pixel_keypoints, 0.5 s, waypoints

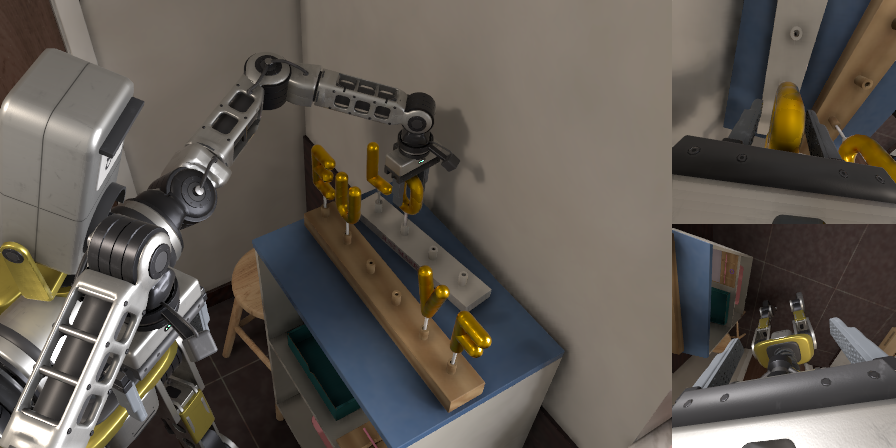R -194 169 793, 0 69 73, -48 64 -60, 110. L 153 -65 1424, -1 69 73, -79 44 -43, 52. Base. Camera 1144, 0 -69 -73

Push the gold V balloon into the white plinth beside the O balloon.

R314623500 L579364478560444480586422480 B500500500
